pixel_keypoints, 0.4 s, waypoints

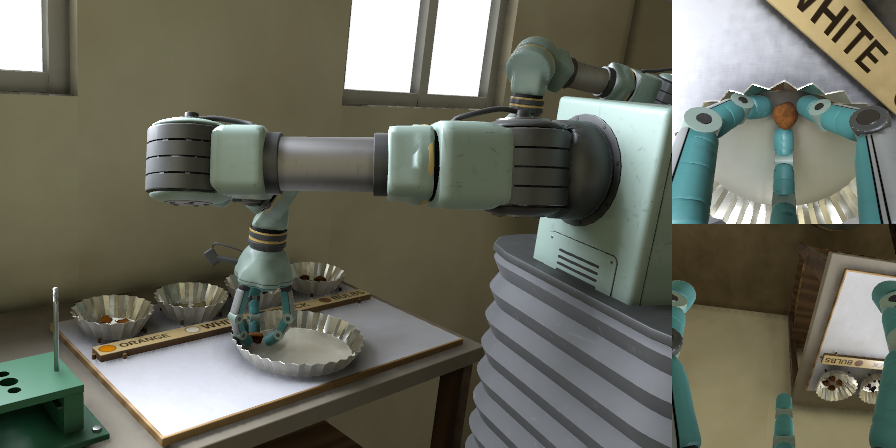R 326 -53 1206, -9 97 24, -94 -1 -33, 142, tips 0 -82 147, 71 41 147, -71 41 147. L -128 178 1058, -13 96 25, -31 -28 91, 25, tips 0 21 147, 18 -10 146, -18 -10 147. Base. Camera 468, 9 -97 -24

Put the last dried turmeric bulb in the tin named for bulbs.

R684359500710457500636454500 L428559500418656497423671503t500495500i497502500m504502500 B500500500
